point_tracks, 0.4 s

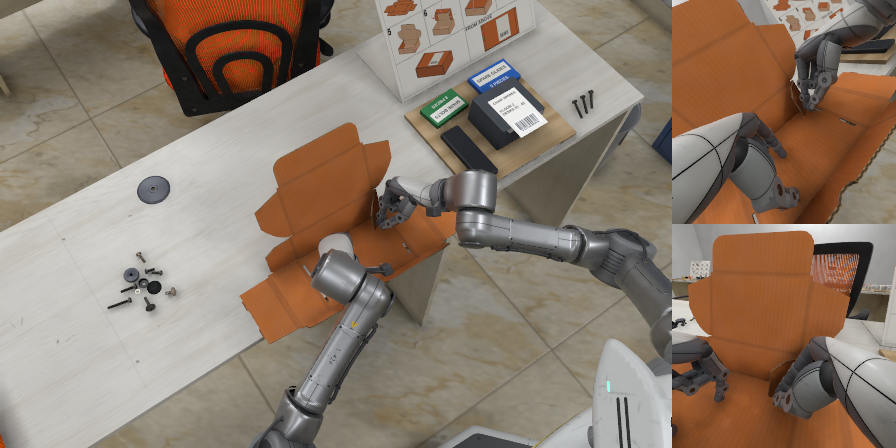R 97 -7 1436, -46 64 61, -54 -75 38, 0, tips 17 42 134, 18 52 135, 7 47 75, -11 44 67. L 30 92 1403, 19 48 86, 23 83 -51, 29, tips 13 -18 134, 17 -79 135, 7 -47 81, -11 -44 72. Base. Camera 1302, -1 -47 -88
0: (411.3, 180.6, 1.362)
1: (383.9, 223.2, 1.432)
2: (378.4, 216.1, 1.439)
3: (0.017, 0.042, 0.134)
4: (0.018, 0.052, 0.135)
5: (0.007, 0.047, 0.075)
6: (-0.011, 0.044, 0.067)
10: (338.8, 241.3, 1.300)
11: (352.5, 278.5, 1.390)
12: (346.6, 257.8, 1.416)
13: (0.013, -0.018, 0.134)
14: (0.017, -0.079, 0.135)
15: (0.007, -0.047, 0.081)
16: (-0.011, -0.044, 0.072)
base: (0.000, 0.000, 0.000)

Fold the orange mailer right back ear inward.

0: (400.6, 181.1, 1.372)
1: (373.6, 223.0, 1.442)
2: (368.1, 215.7, 1.450)
3: (0.025, 0.077, 0.116)
4: (0.026, 0.021, 0.116)
5: (0.007, 0.047, 0.070)
6: (-0.011, 0.046, 0.062)
10: (338.7, 242.4, 1.310)
11: (353.2, 282.1, 1.396)
12: (346.5, 258.5, 1.426)
13: (0.014, -0.018, 0.134)
14: (0.016, -0.096, 0.136)
16: (-0.010, -0.043, 0.072)
